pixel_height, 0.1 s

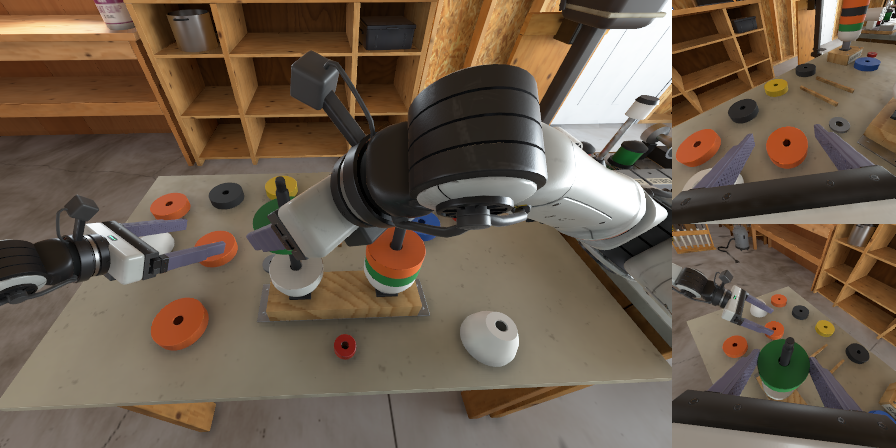R -66 254 250, -53 70 48, 67 0 74, 89. L -287 414 360, 44 56 70, 85 0 -53, 110. Base. Head 0 46. Camera 489, 0 72 69, 100 0 0

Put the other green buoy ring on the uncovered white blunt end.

R291240189500500500488 L197235074500500500500 B500500500
